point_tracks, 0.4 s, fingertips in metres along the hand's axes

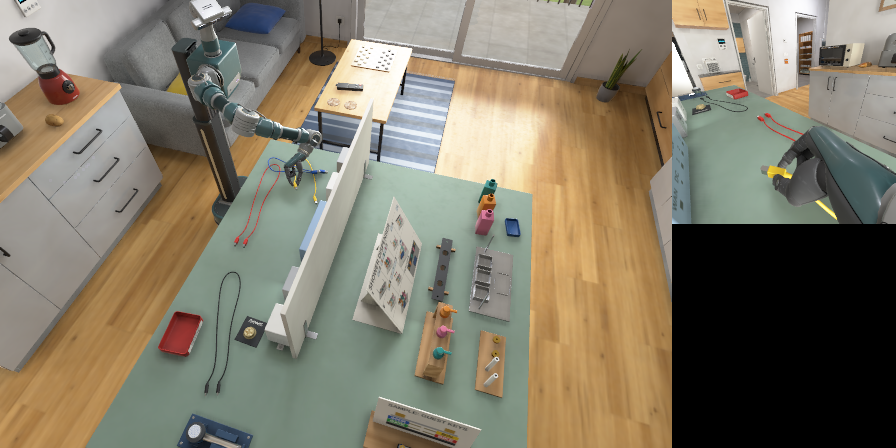R -187 -186 1820, 9 98 18, -96 14 -26, 0, tips 15 36 124, 16 58 125, 6 44 64, -9 41 57, -21 40 52. Base. Camera 2289, -1 -60 -80
0: (290.9, 155.4, 1.798)
1: (295.9, 181.9, 1.823)
2: (291.6, 182.3, 1.818)
3 thumb: (0.015, 0.036, 0.124)
4 index: (0.016, 0.058, 0.125)
5 middle: (0.006, 0.044, 0.064)
6 ring: (-0.009, 0.041, 0.057)
7 little: (-0.021, 0.040, 0.052)
base: (0.000, 0.000, 0.000)

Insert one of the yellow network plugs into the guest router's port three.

0: (290.8, 155.6, 1.799)
1: (295.9, 182.0, 1.823)
2: (291.6, 182.5, 1.818)
3 thumb: (0.018, 0.058, 0.114)
4 index: (0.020, 0.037, 0.115)
5 middle: (0.006, 0.045, 0.063)
6 ring: (-0.010, 0.043, 0.056)
7 little: (-0.021, 0.042, 0.051)
base: (-0.007, -0.029, 0.021)
